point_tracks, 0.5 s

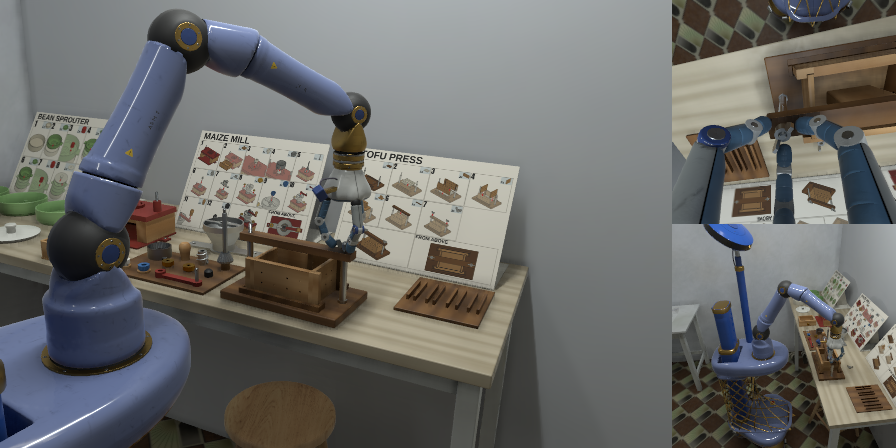R 17 34 1125, -4 95 30, -42 -29 86, 30, tips 0 -24 147, 20 12 147, -19 12 147. Base. Camera 1363, 4 -96 -29
0: (346.6, 181.1, 1.089)
1: (349.6, 244.6, 1.103)
2: (338.4, 236.6, 1.147)
3: (0.000, -0.024, 0.147)
4: (0.020, 0.012, 0.147)
5: (-0.019, 0.012, 0.147)
base: (0.000, 0.000, 0.000)

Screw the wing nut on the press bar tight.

0: (338.3, 174.9, 1.104)
1: (348.4, 242.7, 1.091)
2: (324.4, 225.6, 1.188)
3: (0.000, -0.055, 0.147)
4: (0.048, 0.027, 0.147)
5: (-0.048, 0.027, 0.147)
